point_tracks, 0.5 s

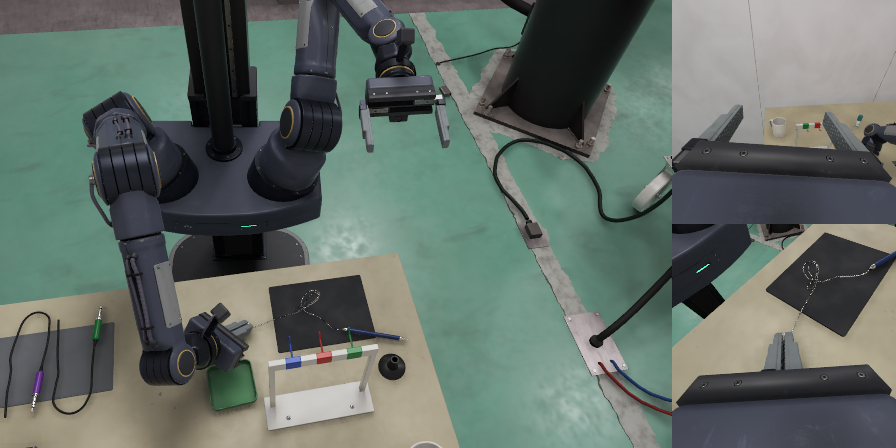R -182 206 1122, 41 -10 91, 80 52 -30, 2. L 114 -133 906, 8 86 -51, -100 6 -4, 110. Camera 1054, 8 -59 -80
0: (206.1, 344.5, 1.013)
1: (239.0, 323.7, 1.126)
2: (247.4, 330.2, 1.119)
10: (396.7, 84.9, 0.966)
11: (366.1, 142.3, 0.903)
12: (446.6, 137.7, 0.908)

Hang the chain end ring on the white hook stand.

0: (204.5, 338.5, 1.001)
1: (239.6, 319.4, 1.112)
2: (247.9, 326.5, 1.105)
10: (396.7, 85.1, 0.966)
11: (366.1, 142.6, 0.903)
12: (446.7, 137.9, 0.908)
